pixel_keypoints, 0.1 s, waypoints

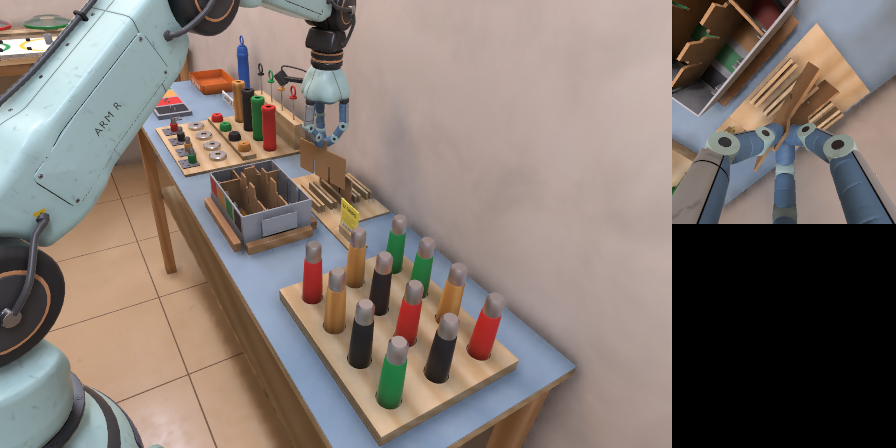R -26 -172 940, -6 82 57, 70 -37 61, 0, tips 0 -9 146, 5 4 146, -6 5 145. Base. Camera 518, 5 -82 -57

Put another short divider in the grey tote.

R483269477475363472485356485t500518489i480486484m520488485 B500500500
